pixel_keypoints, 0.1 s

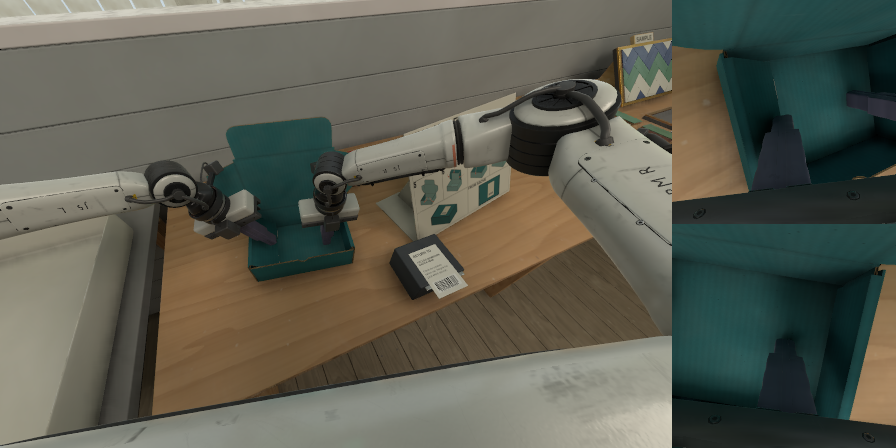R -27 42 630, -8 52 85, 97 -15 18, 0. L -169 39 579, 37 40 84, 90 -36 -23, 0. Base. Head -8 52. Camera 1338, 0 -62 -79

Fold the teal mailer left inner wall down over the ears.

R492493521487528517493526517 L399492505437519504431523504 B500500500
